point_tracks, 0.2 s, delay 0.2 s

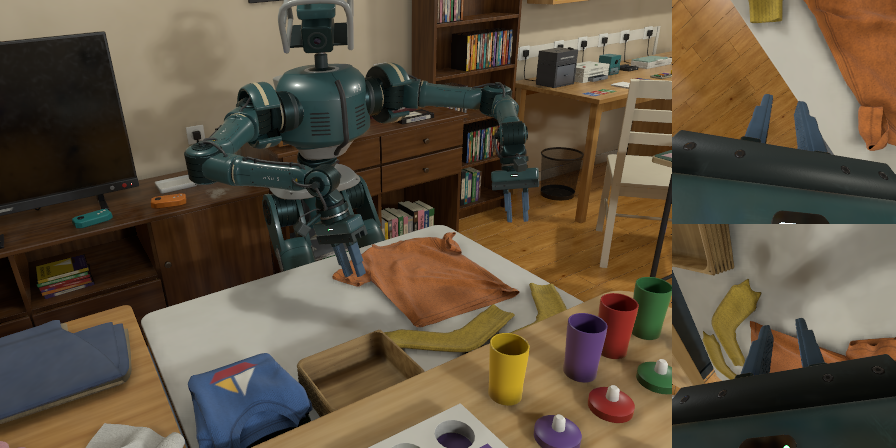R 39 101 1227, 32 92 20, -68 7 73, 28. L 460 -18 1421, 9 99 9, -93 5 37, 28. Base. Camera 1496, -6 -90 -42
0: (335.0, 218.5, 1.203)
1: (360.5, 269.1, 1.210)
2: (345.0, 269.4, 1.245)
10: (513.7, 168.7, 1.410)
11: (506.8, 216.6, 1.430)
12: (526.5, 215.5, 1.412)
base: (0.000, 0.000, 0.000)

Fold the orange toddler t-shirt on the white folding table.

0: (334.9, 218.6, 1.203)
1: (360.4, 269.2, 1.210)
2: (344.9, 269.5, 1.245)
10: (513.6, 168.7, 1.409)
11: (506.8, 216.6, 1.429)
12: (526.4, 215.6, 1.412)
base: (0.017, 0.005, 0.002)
